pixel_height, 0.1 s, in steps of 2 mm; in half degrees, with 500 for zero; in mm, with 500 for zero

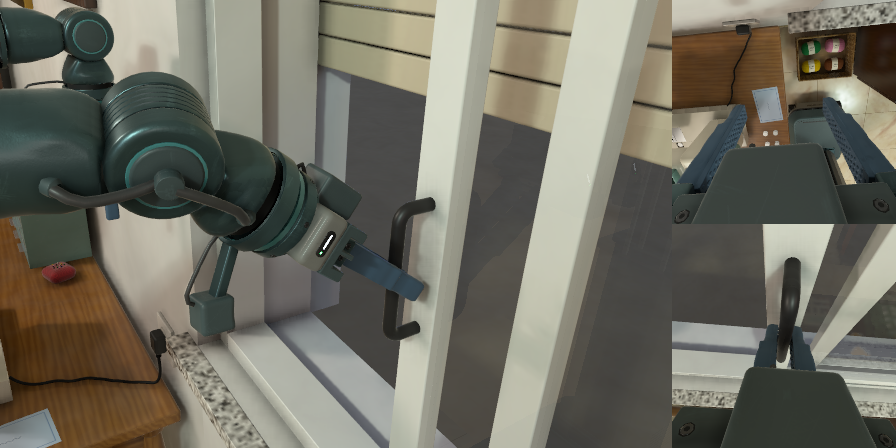R 64 239 423, 67 60 44, 55 0 -84, 12. L -332 334 802, 0 100 0, 55 0 -84, 80. Camera 1544, 2 41 91, 100 -4 0

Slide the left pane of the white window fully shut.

R362255652501497501488 L104199605500500500500
